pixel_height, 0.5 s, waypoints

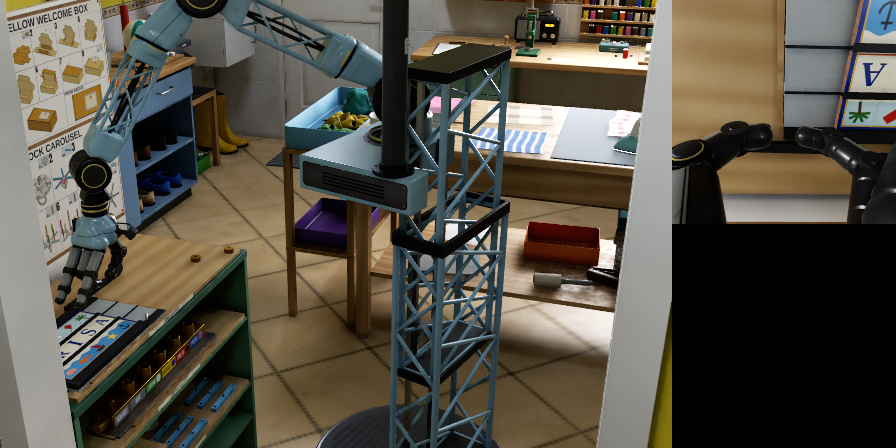R -553 913 1781, -1 100 -1, -37 -1 -93, 23, tips 0 -24 158, 30 125 156, 0 23 160, -30 120 161. Base. Camera 978, 0 40 92, 100 1 0

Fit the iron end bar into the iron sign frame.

R099274064497395499492t500502499i500498501m500496499r500503498 B500500500
